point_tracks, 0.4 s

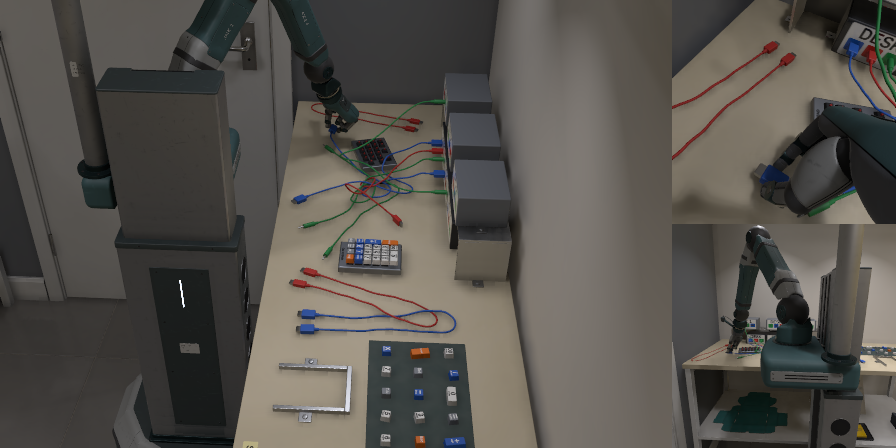R -1 -261 2258, -32 44 84, 91 40 14, 8, tips 16 28 124, 16 58 126, 7 45 62. Base. Camera 1184, 0 -80 -60
0: (349.4, 101.3, 2.157)
1: (329.8, 124.2, 2.256)
2: (339.3, 128.6, 2.260)
3: (0.016, 0.028, 0.124)
4: (0.016, 0.058, 0.126)
5: (0.007, 0.045, 0.062)
base: (0.000, 0.000, 0.000)

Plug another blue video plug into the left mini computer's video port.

0: (348.2, 105.1, 2.162)
1: (333.2, 121.0, 2.272)
2: (338.6, 126.1, 2.272)
3: (0.018, 0.040, 0.122)
4: (0.017, 0.048, 0.122)
